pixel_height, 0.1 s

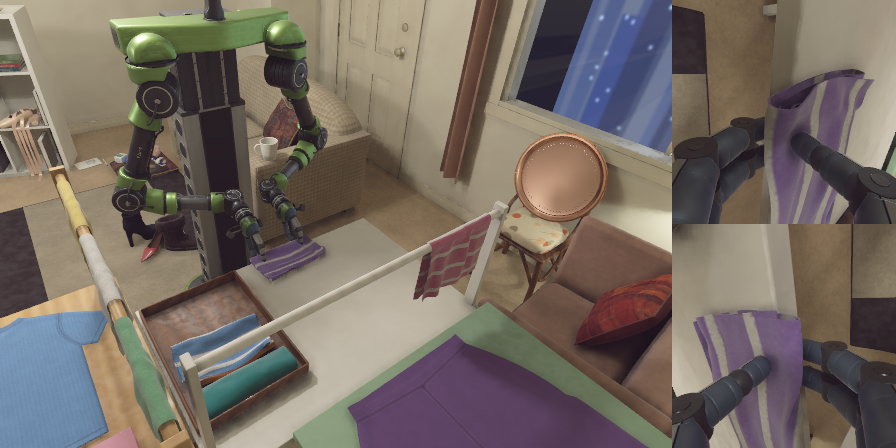R -217 999 1134, 39 76 -53, -42 65 63, 18, tips 0 -18 145, 12 17 147, -12 17 146. L -92 997 1232, 42 71 -56, 44 -70 -56, 7, tips 0 14 145, 12 -11 147, -12 -10 147. Base. Camera 1004, 3 59 80, 100 -5 0

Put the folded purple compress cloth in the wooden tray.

R260256006496500497494t500502500i500497500m500497500 L298240007500500500499t500500500i500500500m500500500 B500500500
